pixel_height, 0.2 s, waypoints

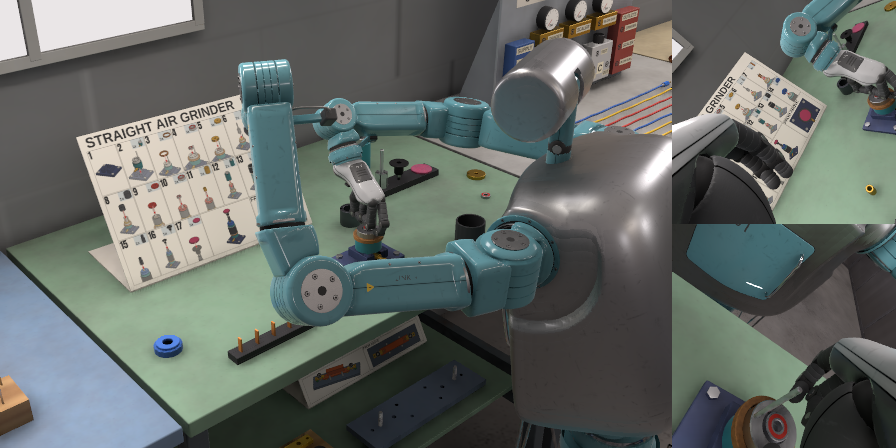R 52 791 1429, -1 100 3, 47 3 -88, 25, tips 17 20 108, 16 77 107, 6 44 68. L -101 570 1185, 0 100 0, 18 0 -98, 56, tips 15 -12 124, 21 -82 125, 4 -83 125. Base. Camera 861, -1 48 88, 100 1 0

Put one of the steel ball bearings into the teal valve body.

R367215101500500500507t498495500i499504500m500500505 L274182291500500500501t500500500i500500500m500500499 B500500500
